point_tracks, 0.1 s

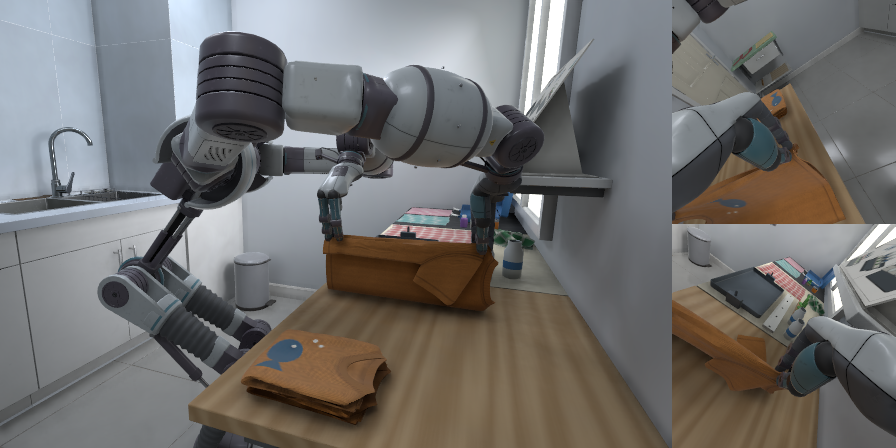R 309 42 807, 0 98 21, 29 -21 93, 0, tips 20 46 153, 30 63 155, 6 61 153. L -9 21 900, -2 98 17, 29 -16 94, 0, tips 20 -47 153, 29 -64 154, 3 -60 154. Base. Camera 358, 1 -98 -19
0: (484.5, 186.5, 0.781)
1: (480.2, 243.9, 0.798)
2: (479.6, 241.5, 0.816)
3: (0.020, 0.046, 0.153)
4: (0.030, 0.063, 0.155)
5: (0.006, 0.061, 0.153)
10: (332.3, 181.0, 0.879)
11: (332.6, 231.0, 0.909)
12: (330.1, 232.5, 0.891)
13: (0.020, -0.047, 0.153)
14: (0.029, -0.064, 0.154)
15: (0.003, -0.060, 0.154)
base: (0.000, 0.000, 0.000)

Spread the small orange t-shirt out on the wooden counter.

0: (484.6, 188.8, 0.776)
1: (480.3, 246.3, 0.794)
2: (479.7, 243.7, 0.813)
3: (0.026, 0.079, 0.138)
4: (0.028, 0.038, 0.143)
5: (0.007, 0.052, 0.148)
10: (331.5, 182.9, 0.875)
11: (332.1, 232.8, 0.907)
12: (329.4, 234.6, 0.887)
13: (0.026, -0.082, 0.138)
14: (0.029, -0.043, 0.144)
15: (0.006, -0.050, 0.149)
